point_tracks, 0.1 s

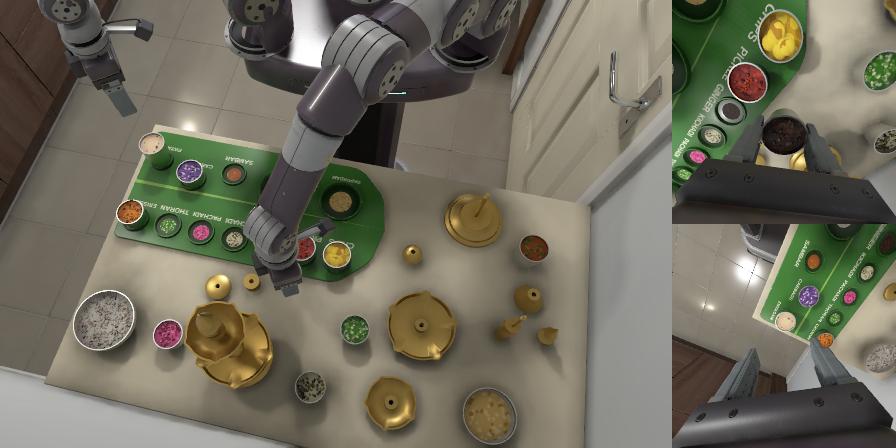R -392 -240 937, 0 40 92, 43 83 -36, 70. L -93 96 964, 1 40 92, 30 87 -39, 55. Base. Camera 1007, -1 -40 -92
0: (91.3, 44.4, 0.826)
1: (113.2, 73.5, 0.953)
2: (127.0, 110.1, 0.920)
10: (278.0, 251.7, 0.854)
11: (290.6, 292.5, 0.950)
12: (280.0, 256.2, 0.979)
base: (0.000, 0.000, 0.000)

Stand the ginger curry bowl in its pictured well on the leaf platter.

0: (91.3, 44.3, 0.826)
1: (113.1, 73.5, 0.953)
2: (127.0, 110.1, 0.920)
10: (263.2, 225.6, 0.858)
11: (276.7, 265.8, 0.956)
12: (268.0, 235.4, 0.981)
